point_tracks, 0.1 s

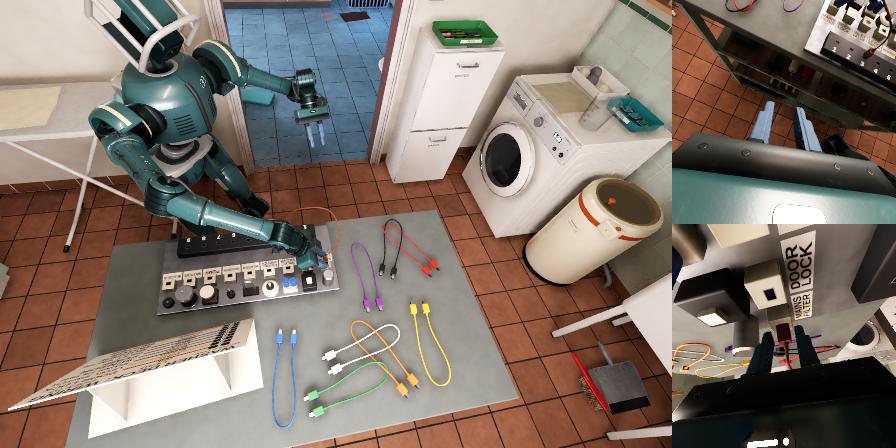R -40 114 1019, 51 40 76, -17 -82 54, 30. L -68 -289 1139, 17 91 38, -92 28 -27, 28. Base. Camera 968, 6 -57 -82
0: (300.1, 245.9, 0.928)
1: (323.6, 265.9, 1.006)
2: (321.2, 252.1, 1.033)
10: (309.2, 106.4, 1.094)
11: (309.6, 143.2, 1.133)
12: (322.3, 140.3, 1.146)
base: (0.000, 0.000, 0.000)

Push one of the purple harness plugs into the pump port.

0: (299.5, 245.9, 0.927)
1: (323.1, 265.9, 1.005)
2: (320.7, 252.0, 1.032)
10: (309.3, 106.5, 1.094)
11: (309.7, 143.3, 1.133)
12: (322.3, 140.4, 1.146)
